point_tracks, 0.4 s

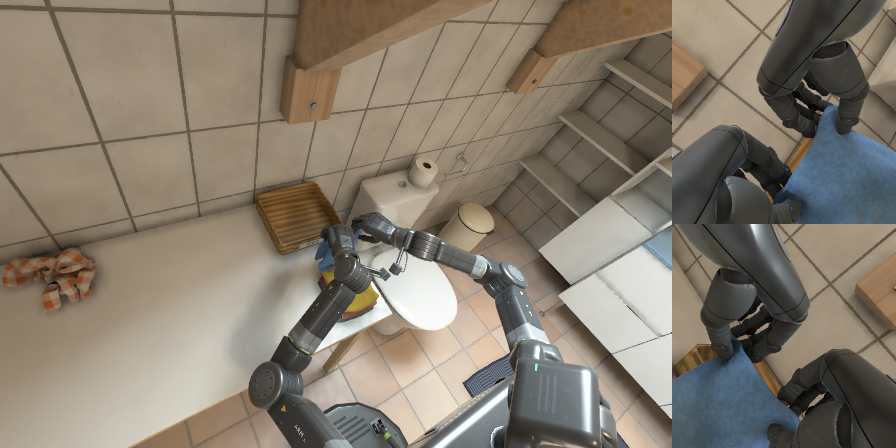R 67 32 1038, -48 19 85, -66 -71 -22, 7, tips 16 39 123, 21 61 125, 4 60 125, -13 56 122, -28 58 109. L -5 55 999, -38 15 91, -14 97 -22, 3, tips 16 -40 123, 21 -59 126, 4 -58 125, -13 -52 122, -28 -54 109. Base. Camera 994, 23 -60 -76
0: (379.4, 226.5, 0.936)
1: (359.1, 236.3, 1.041)
2: (353.6, 230.3, 1.035)
3: (0.016, 0.039, 0.123)
4: (0.021, 0.061, 0.125)
5: (0.004, 0.060, 0.125)
6: (-0.013, 0.056, 0.122)
7: (-0.028, 0.058, 0.109)
10: (350.1, 236.6, 0.890)
11: (332.6, 245.0, 0.997)
12: (333.7, 237.5, 1.002)
13: (0.016, -0.040, 0.123)
14: (0.021, -0.059, 0.126)
15: (0.004, -0.058, 0.125)
16: (-0.013, -0.052, 0.122)
17: (-0.028, -0.054, 0.109)
base: (0.000, 0.000, 0.000)

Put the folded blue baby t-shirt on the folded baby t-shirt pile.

0: (386.3, 238.8, 0.924)
1: (363.8, 244.6, 1.029)
2: (359.8, 240.1, 1.024)
3: (0.016, 0.045, 0.121)
4: (0.021, 0.055, 0.123)
5: (0.004, 0.058, 0.124)
10: (356.8, 249.9, 0.878)
11: (337.7, 254.4, 0.986)
12: (338.8, 247.7, 0.990)
13: (0.016, -0.048, 0.121)
14: (0.021, -0.051, 0.123)
15: (0.005, -0.055, 0.124)
